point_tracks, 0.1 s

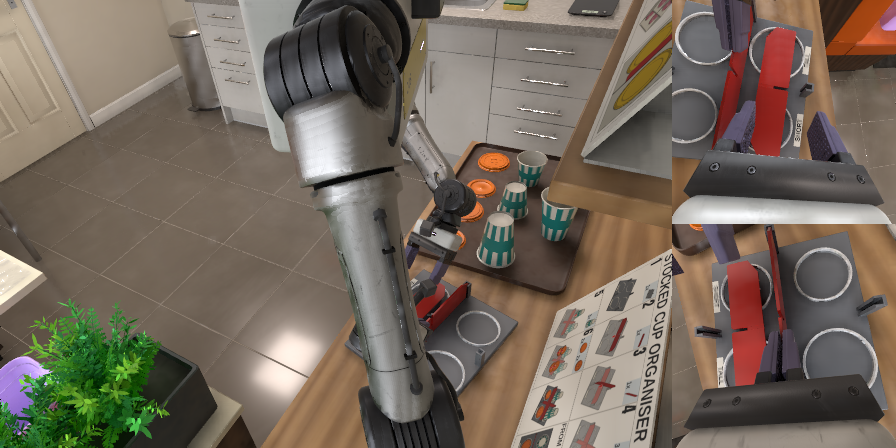R 168 212 996, 57 16 80, 71 40 -58, 3. L 184 102 1076, -41 90 12, -71 -40 58, 65. Base. Camera 896, -11 -75 -65
0: (389.2, 328.9, 0.900)
1: (413.4, 324.9, 1.003)
2: (422.7, 331.0, 0.989)
10: (443.5, 219.8, 1.063)
11: (404.0, 261.0, 1.101)
12: (435.7, 278.7, 1.052)
base: (0.000, 0.000, 0.000)

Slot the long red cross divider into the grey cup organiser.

0: (389.4, 328.1, 0.900)
1: (409.0, 322.0, 1.010)
2: (427.4, 333.9, 0.983)
10: (443.5, 219.8, 1.062)
11: (404.1, 261.1, 1.101)
12: (435.8, 278.7, 1.051)
